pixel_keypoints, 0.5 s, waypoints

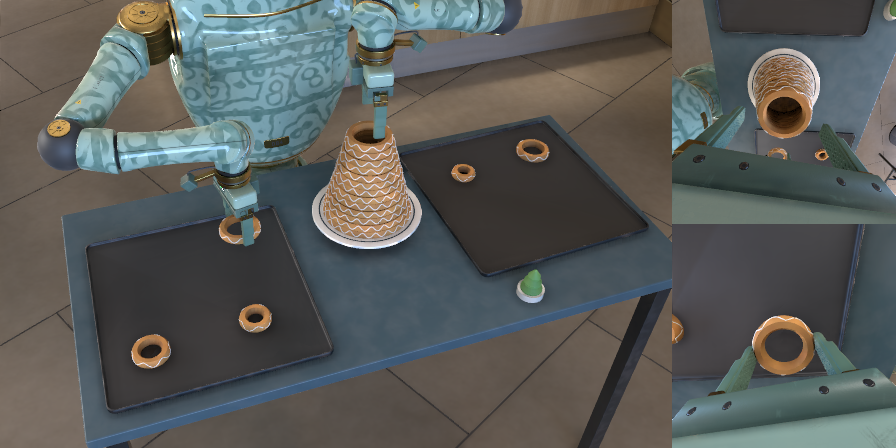R -193 4 1499, 0 74 68, -48 -59 65, 77. L 70 -207 1413, 1 73 68, 16 67 -73, 103. Base. Camera 1084, 0 -73 -68

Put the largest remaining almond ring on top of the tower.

R421360458435456461415417460 L589242543591348544577299538 B500500500
